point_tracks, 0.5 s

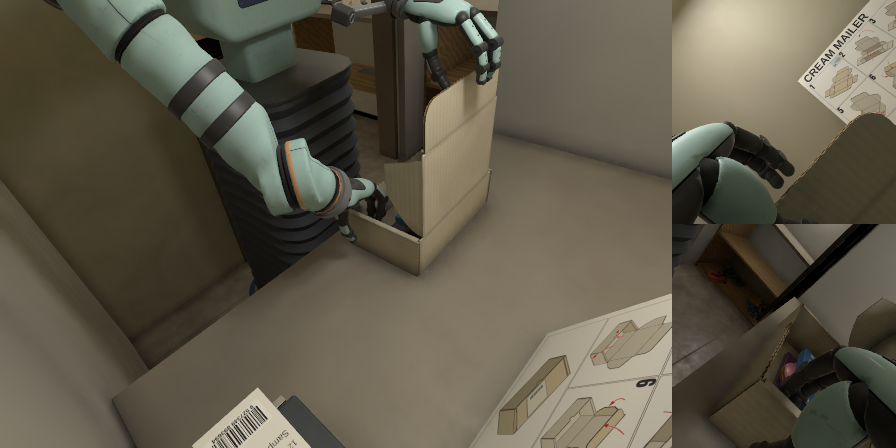R 42 2 607, 22 68 70, 67 -62 40, 36, tips 13 15 105, 17 63 106, 4 63 105. L 156 -179 479, 38 85 36, -60 -7 80, 40, tips 13 -13 105, 18 -66 105, 3 -65 105. Base. Camera 1286, -12 -76 -63
0: (346.7, 163.8, 0.523)
1: (350.0, 235.9, 0.596)
2: (373.3, 213.6, 0.618)
3: (0.013, 0.015, 0.105)
4: (0.017, 0.063, 0.106)
5: (0.004, 0.063, 0.105)
10: (433.9, -27.9, 0.436)
11: (442.2, 82.9, 0.503)
12: (483.9, 71.9, 0.455)
13: (0.013, -0.013, 0.105)
14: (0.018, -0.066, 0.105)
15: (0.003, -0.065, 0.105)
base: (0.000, 0.000, 0.000)

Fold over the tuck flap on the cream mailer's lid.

0: (347.3, 162.9, 0.524)
1: (350.5, 235.1, 0.596)
2: (373.8, 212.7, 0.619)
5: (0.004, 0.064, 0.106)
10: (435.1, -23.0, 0.439)
11: (443.2, 86.8, 0.505)
12: (484.7, 76.1, 0.457)
